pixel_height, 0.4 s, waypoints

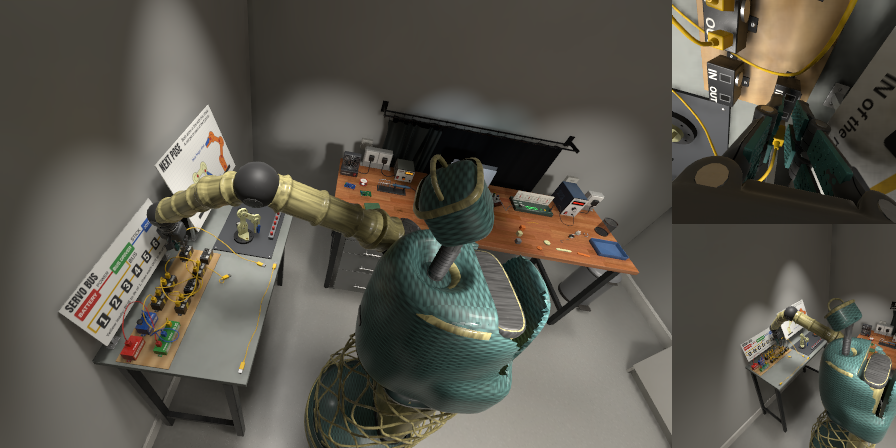R -469 1050 852, 2 97 26, -100 0 8, 13. Base. Camera 1140, 10 70 71, 99 -15 0

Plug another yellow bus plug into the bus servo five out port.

R180244079501501500487 B500500500
